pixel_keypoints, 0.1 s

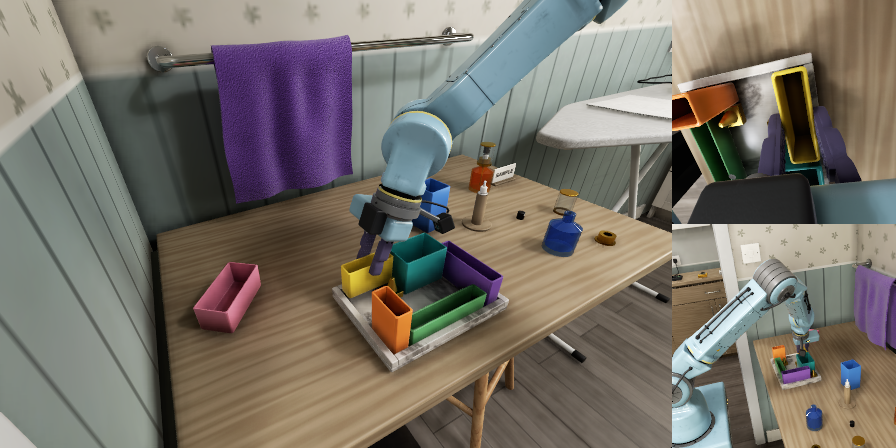R 58 62 504, -26 90 35, -47 -44 77, 25. Base. Camera 385, -4 -85 -52

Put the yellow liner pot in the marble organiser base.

R563455505544573513531554498 B500500500
